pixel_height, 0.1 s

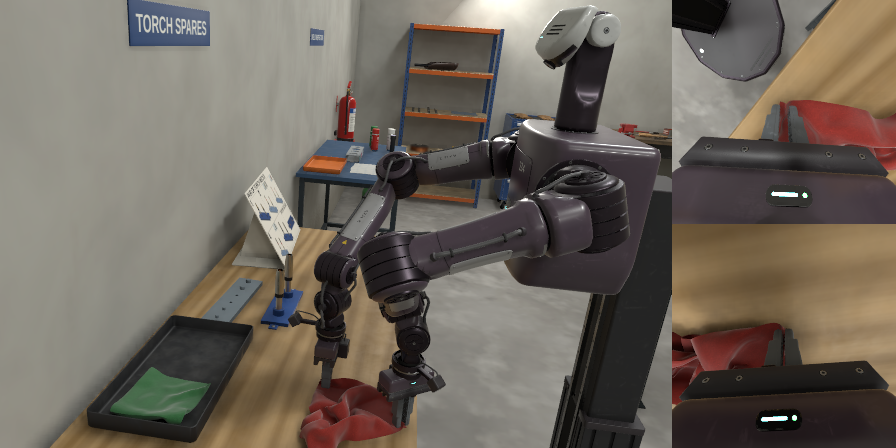R 29 760 1110, -1 100 -1, 20 1 98, 3. L 191 761 988, 0 100 0, -89 0 -46, 11. Base. Camera 775, 2 32 95, 100 -7 0

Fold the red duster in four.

R326381011500500500497 L400421009500500500495 B500500500
